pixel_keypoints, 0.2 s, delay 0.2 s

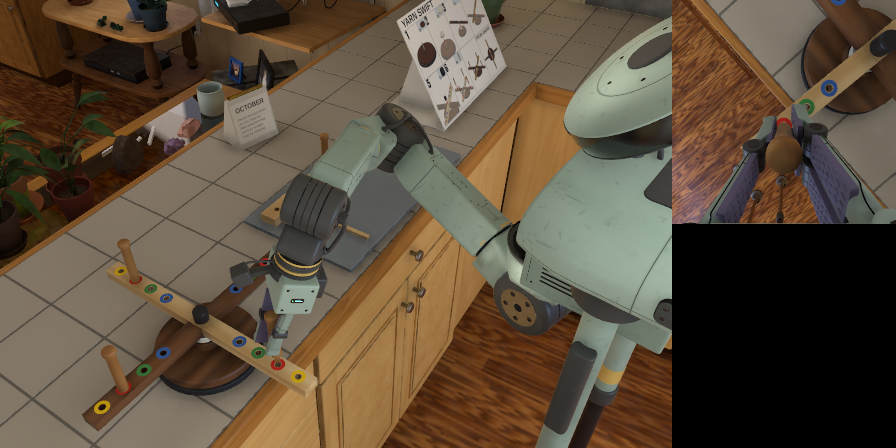R -94 170 931, -27 78 56, -25 -62 74, 15. Base. Camera 869, -3 -76 -64

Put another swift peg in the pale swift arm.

R455593512438688517436673505 B500500500
